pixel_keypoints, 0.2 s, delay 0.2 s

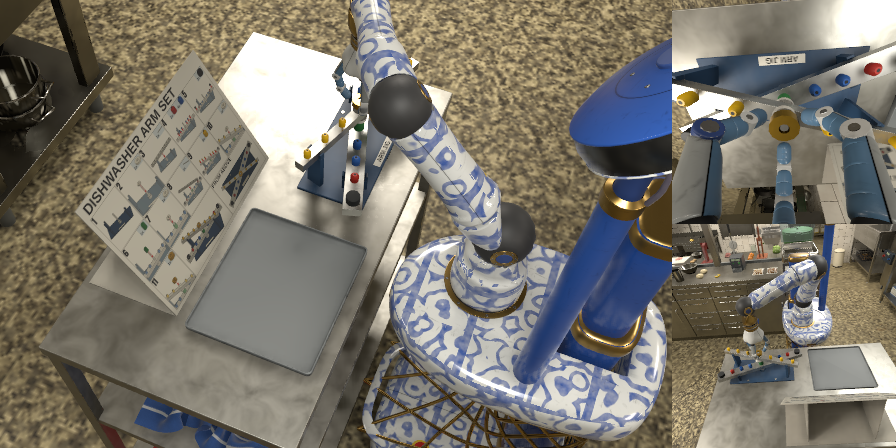R 52 -261 1642, -4 56 83, -83 45 -34, 44, tips 0 -30 146, 26 15 147, -26 15 147. Base. Camera 1360, 3 -56 -83

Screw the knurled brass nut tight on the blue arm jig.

R528247501528299502519323499t500507500i492495500m506496500 B500500500
